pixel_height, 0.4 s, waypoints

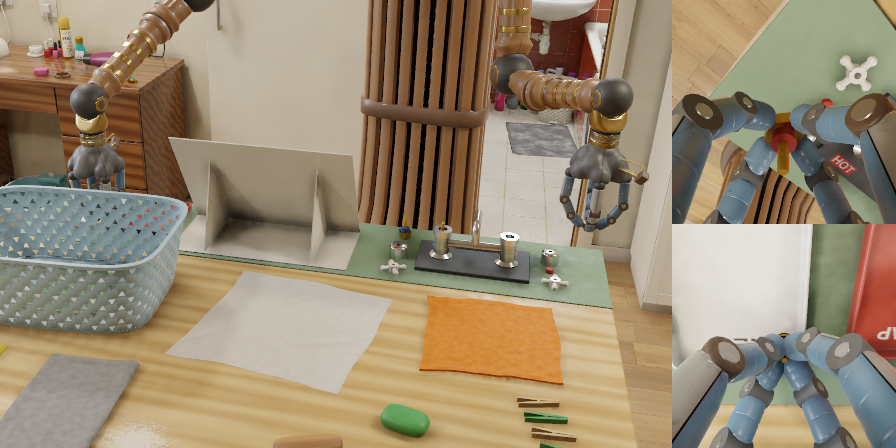R -553 861 1786, 0 100 0, 56 0 -83, 3, tips 0 -11 181, 13 0 180, 0 12 181, -12 0 181. L 578 765 1597, 0 100 0, -24 0 -97, 22, tips 0 20 178, 22 0 178, 0 -21 179, -22 0 178. Base. Camera 899, 1 44 90, 100 -2 0

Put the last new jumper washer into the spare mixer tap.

R101209044500500500497t500519486i468501479m500471479r531500479 L589220134500500500485t500484491i477500487m493525485r526495484 B500500500
